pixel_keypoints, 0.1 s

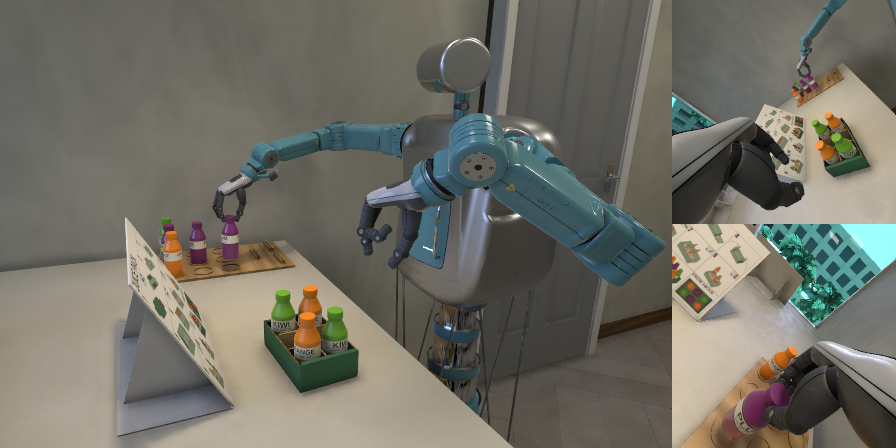R -327 -20 1456, -12 97 23, -89 0 -46, 24, tips 15 24 124, 21 65 126, 4 61 125. L 69 45 721, -17 91 39, 75 37 -54, 17, tips 15 -24 124, 15 -70 125, 6 -43 74. Base. Camera 1408, 2 -96 -27

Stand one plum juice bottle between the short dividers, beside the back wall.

R400429464402489462393489465t502519495i499487496m500495498 L561431500t500500500i500500500m500500500 B500500500
